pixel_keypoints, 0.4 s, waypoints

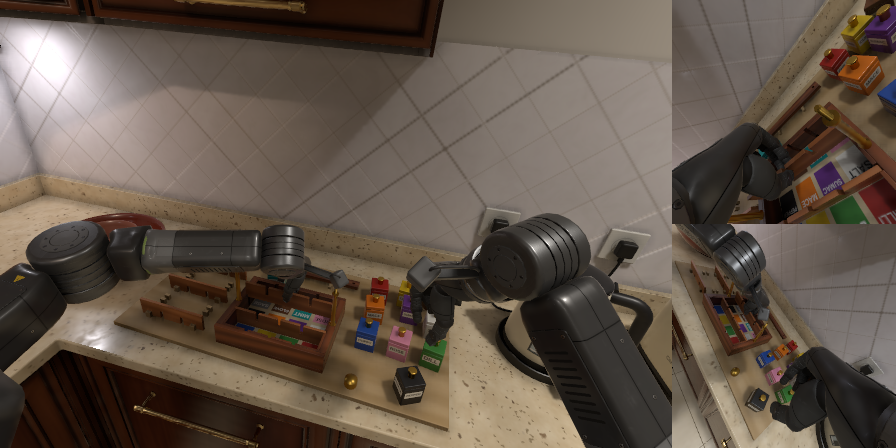R 130 149 506, -9 87 49, -24 -49 84, 16, tips 15 25 124, 15 68 126, 6 43 75, -10 40 66, -21 39 60. L -100 152 744, -29 79 54, -25 48 -84, 2, tips 14 -37 123, 21 -54 125, 5 -55 124, -10 -40 66, -21 -39 60. Base. Camera 588, 8 -87 -49

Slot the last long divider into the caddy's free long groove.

R606549500592661504583638496t501501500i500501499m500500500r500500500l501500500 L466555515451618518454611510t500495499i500502499m500502499r500500500l501500500
